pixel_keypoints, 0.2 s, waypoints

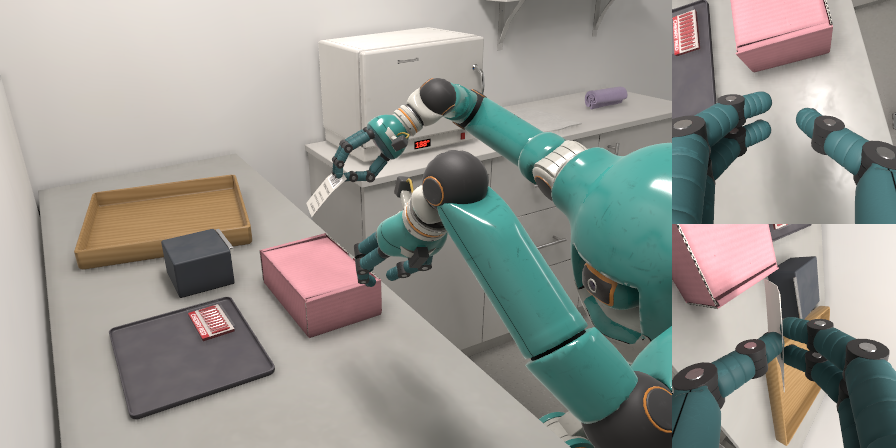R 11 -99 1191, -79 62 4, -57 -70 -43, 0, tips 0 -9 144, 12 6 146, -12 5 146. L 66 69 876, -28 49 82, 96 7 29, 17, tips 0 18 145, 12 -17 147, -12 -17 146. Base. Camera 598, -5 -91 -42

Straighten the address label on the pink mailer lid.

R552366498507429497501418497t500504499i500496498m500495498 L575508506556570506529567505t500500499i500500499m500500500 B500500500
